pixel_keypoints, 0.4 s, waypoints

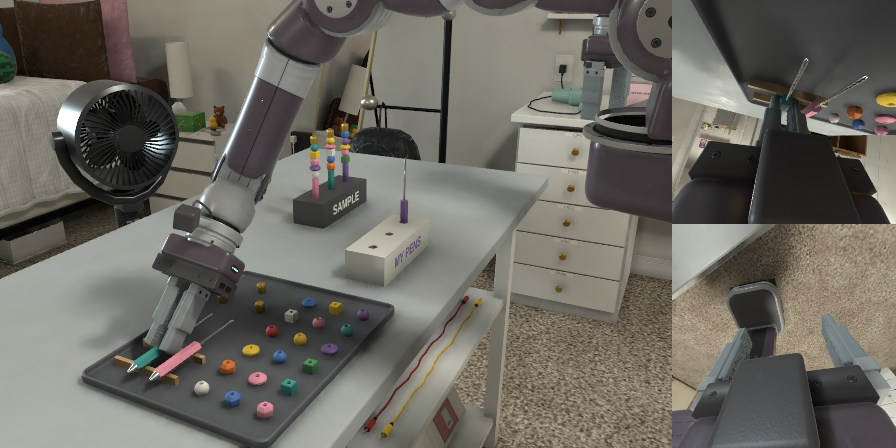R 462 -199 1104, 2 94 35, 72 -25 65, 94. L -204 139 765, -37 89 -26, 88 25 -41, 12. Base. Camera 1206, -1 -94 -35

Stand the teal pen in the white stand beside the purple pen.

R775219500 L382487492352628511339621504 B500500500
